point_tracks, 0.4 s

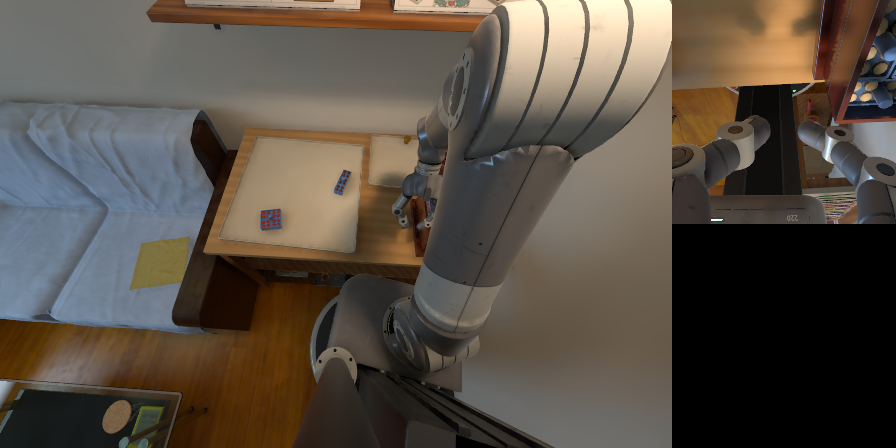R 245 -2 709, 0 79 61, 99 9 -12, 23, tips 0 -24 176, 30 122 159, 0 22 178, -30 123 158. Base. Camera 788, 0 -45 -89
0: (421.3, 188.6, 0.636)
1: (405.5, 221.7, 0.711)
2: (419.5, 222.9, 0.706)
3: (0.000, -0.024, 0.176)
4: (0.030, 0.122, 0.159)
5: (0.000, 0.022, 0.178)
6: (-0.030, 0.123, 0.158)
base: (0.000, 0.000, 0.000)

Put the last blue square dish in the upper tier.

0: (372.6, 187.3, 0.645)
1: (365.0, 218.4, 0.729)
2: (378.1, 216.9, 0.729)
4: (0.030, 0.126, 0.156)
6: (-0.030, 0.125, 0.157)
